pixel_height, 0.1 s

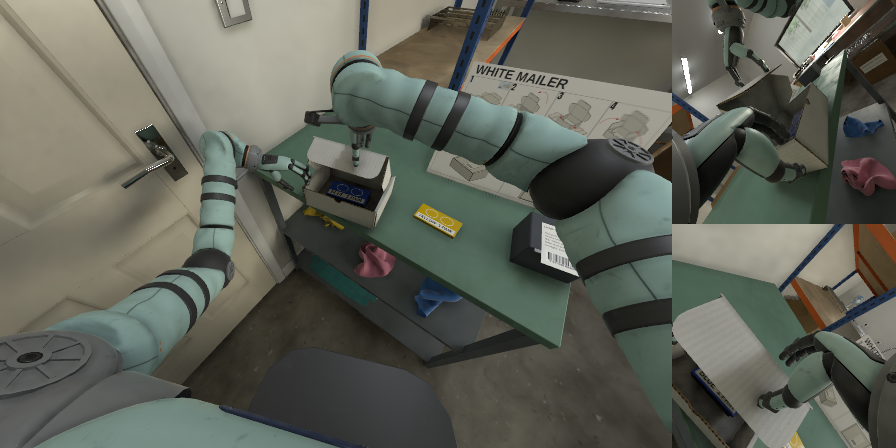R 46 316 433, 1 100 3, 30 -3 95, 54, tips 13 4 105, 18 70 105, 3 71 105. L -115 429 450, 45 89 2, -89 45 -2, 40, tips 13 -13 104, 18 -65 105, 4 -66 105. Base. Camera 500, -2 81 59, 100 3 0

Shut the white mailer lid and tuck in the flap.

R358157166507500498495t500504501i500500500m500500500 L298185063499500502485t500500500i500500500m501509499 B500500500
